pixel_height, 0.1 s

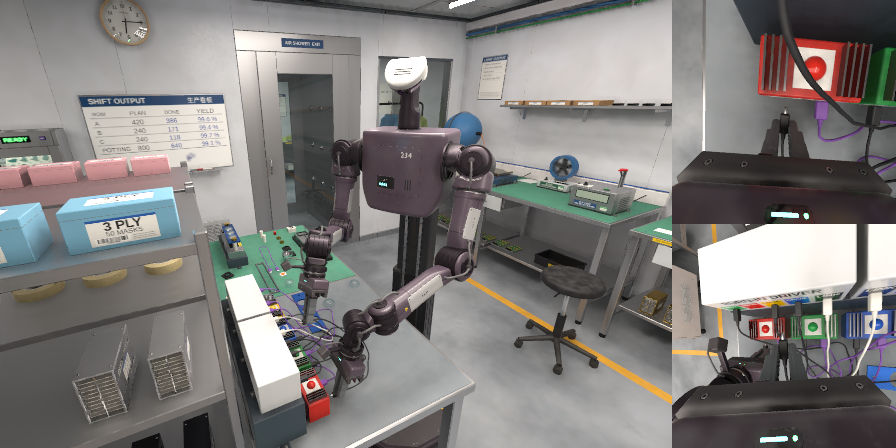R -91 585 758, -15 91 -39, -46 28 84, 12. L -6 757 664, -23 97 -11, -44 0 90, 12. Base. Camera 790, -1 36 93, 100 2 0

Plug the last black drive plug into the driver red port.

R307317205500500500488 L336391033500500500488 B500500500
